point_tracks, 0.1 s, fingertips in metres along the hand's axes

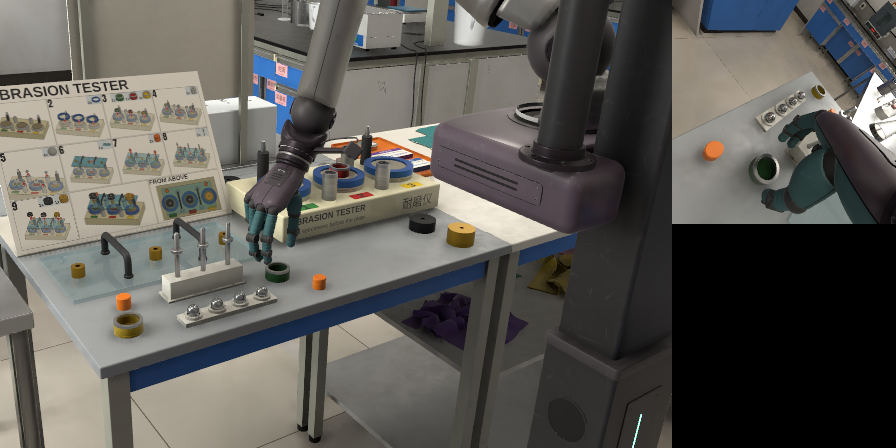R -99 39 1260, -6 92 39, -53 30 -79, 63, tips 15 8 125, 24 85 125, 6 86 126, -10 40 66, -21 39 60. Base. Camera 584, 6 -92 -39
0: (278.4, 179.0, 1.213)
1: (290.6, 238.5, 1.293)
2: (261.3, 254.4, 1.227)
3 thumb: (0.015, 0.008, 0.125)
4 index: (0.024, 0.085, 0.125)
5 middle: (0.006, 0.086, 0.126)
6 ring: (-0.010, 0.040, 0.066)
7 little: (-0.021, 0.039, 0.060)
base: (0.000, 0.000, 0.000)

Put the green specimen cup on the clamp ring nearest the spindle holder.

0: (278.5, 180.1, 1.214)
1: (290.5, 239.4, 1.293)
2: (261.4, 255.4, 1.227)
3 thumb: (0.015, 0.007, 0.125)
6 ring: (-0.010, 0.041, 0.066)
base: (0.000, 0.000, 0.001)
